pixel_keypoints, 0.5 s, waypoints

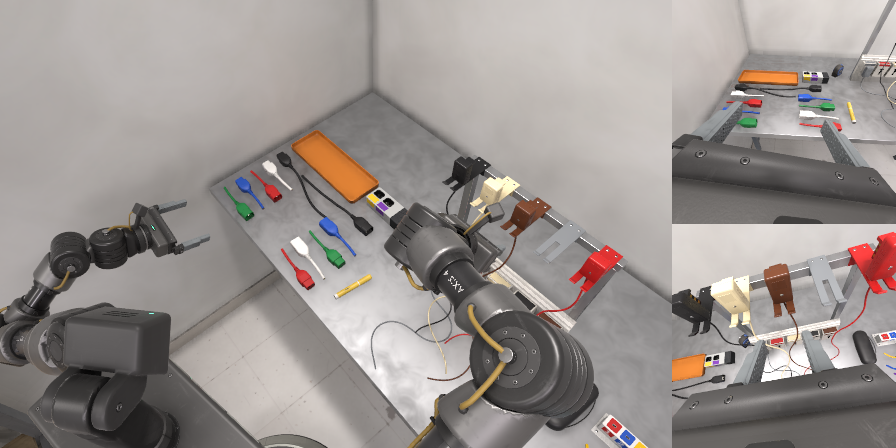R 292 31 898, 63 -2 78, 63 61 -49, 50. L -364 -8 1180, 72 -30 62, 60 73 -34, 110. Camera 1191, -7 -59 -81

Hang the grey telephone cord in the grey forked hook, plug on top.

R574555699589534677611563683 L311516501370522501345467501
